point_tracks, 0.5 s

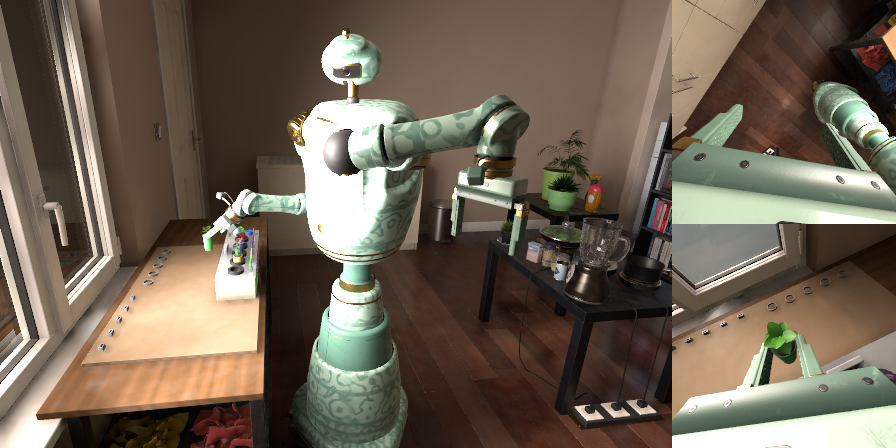R -471 39 1552, -77 56 29, 11 -33 94, 33. L 275 26 773, -1 94 33, -62 -26 74, 110. Base. Camera 772, 1 -94 -33
0: (230.8, 215.2, 1.517)
1: (205.4, 236.2, 1.527)
2: (211.1, 231.1, 1.577)
10: (491.7, 173.5, 0.733)
11: (454.0, 227.5, 0.821)
12: (516.3, 247.9, 0.725)
base: (0.000, 0.000, 0.000)

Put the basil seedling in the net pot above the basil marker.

0: (254.6, 224.0, 1.448)
1: (227.9, 245.8, 1.459)
2: (232.8, 240.5, 1.506)
10: (491.8, 173.5, 0.733)
11: (454.0, 227.5, 0.821)
12: (516.3, 247.9, 0.725)
